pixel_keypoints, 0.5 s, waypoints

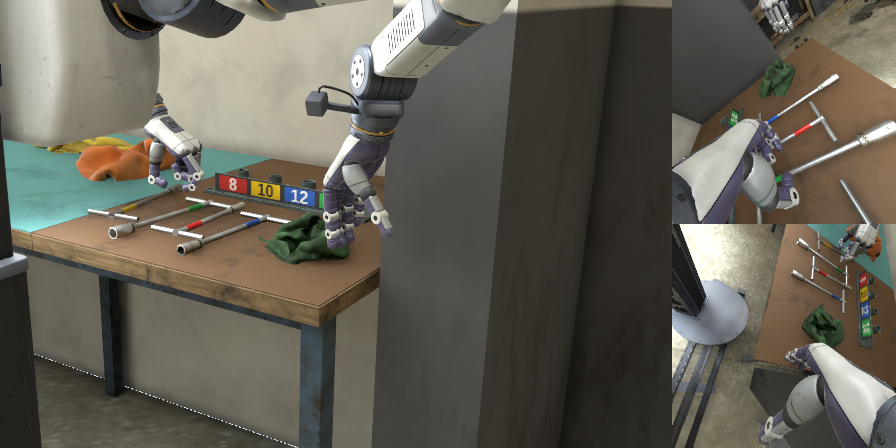R 32 14 1108, 23 97 -1, -57 14 81, 96, tips 15 -12 123, 21 106 124, 4 106 125, -13 107 122, -28 104 102. L -295 -60 1489, -4 96 29, -92 -15 36, 21, tips 16 -22 107, 17 -72 108, 6 -44 74, -10 -40 65, -22 -40 58. Camera 439, 3 -96 -29

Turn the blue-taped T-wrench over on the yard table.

R503387500549505500498522500t500500500r500500500 L393364475384460476402465474t501501501i499500500m500500500r500500501l500501501
